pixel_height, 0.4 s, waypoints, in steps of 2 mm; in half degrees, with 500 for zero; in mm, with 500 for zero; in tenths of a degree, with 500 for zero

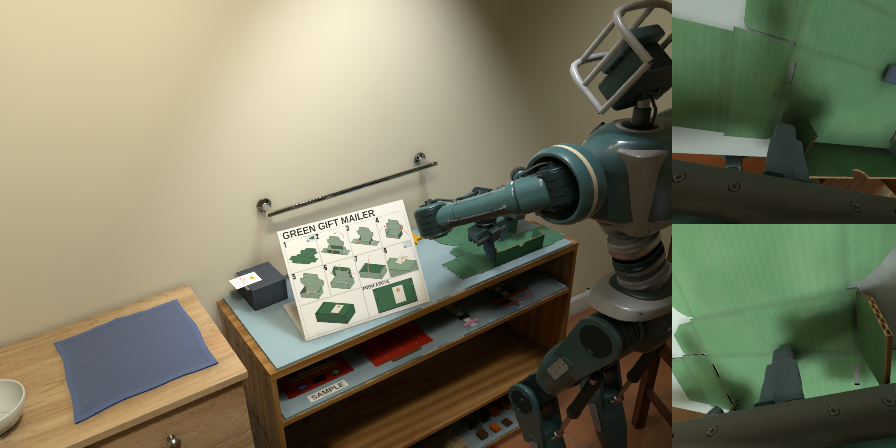R 479 979 1730, -30 94 -17, 81 34 47, 0. L 411 959 1591, 18 98 10, 85 -20 49, 0. Base. Camera 1765, -3 46 89, 100 7 0

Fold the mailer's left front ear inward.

R499237391500500500500 L498253403500500500501
